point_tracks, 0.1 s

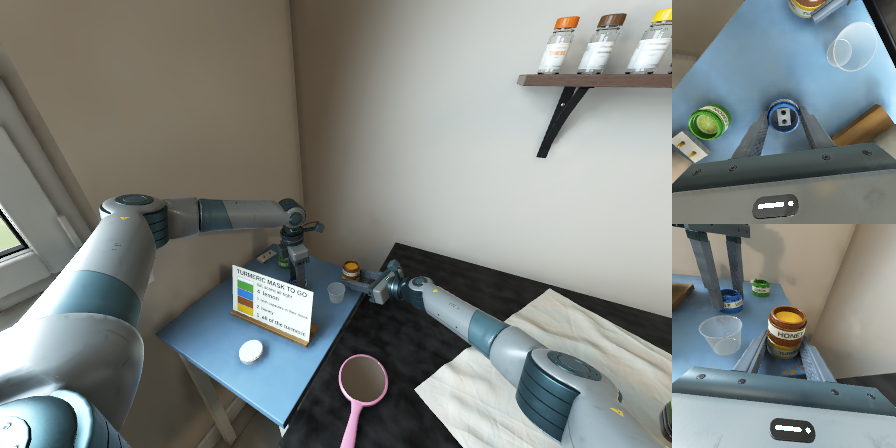R 53 184 868, -71 -2 70, 65 -38 65, 57. L -127 193 835, 0 86 51, 48 44 -76, 57. Base. Camera 617, 0 -86 -51
0: (379.3, 282.6, 0.783)
1: (343.3, 282.2, 0.843)
2: (356.9, 270.6, 0.892)
10: (293.7, 252.0, 0.775)
11: (301.2, 288.4, 0.806)
12: (292.7, 274.2, 0.864)
base: (0.000, 0.000, 0.000)

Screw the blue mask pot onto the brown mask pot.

0: (379.2, 282.6, 0.783)
1: (344.3, 281.5, 0.846)
2: (356.0, 271.5, 0.890)
10: (293.5, 250.0, 0.771)
11: (300.6, 285.6, 0.807)
12: (293.0, 273.4, 0.857)
